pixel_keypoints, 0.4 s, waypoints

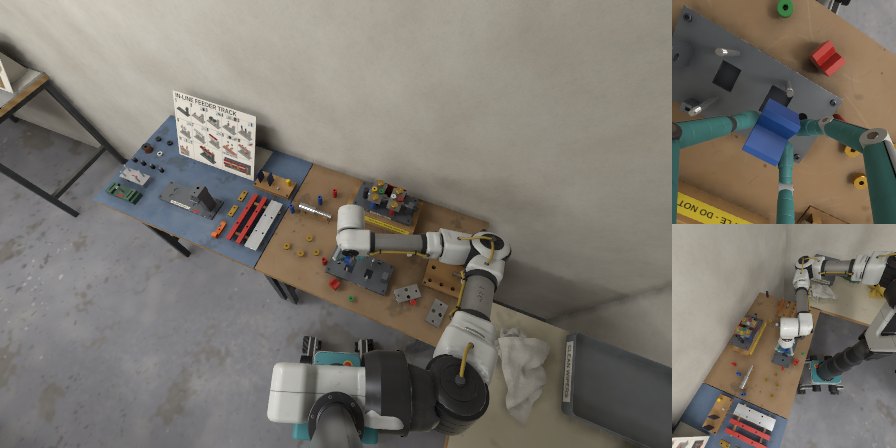R 42 120 1116, 0 45 89, -92 -35 17, 28, tips 0 -33 200, 12 8 199, -11 8 199. Base. Camera 1170, 0 -45 -89

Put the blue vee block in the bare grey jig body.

R511539557514558553506554550t500518496i494489496m506489496 B500500500
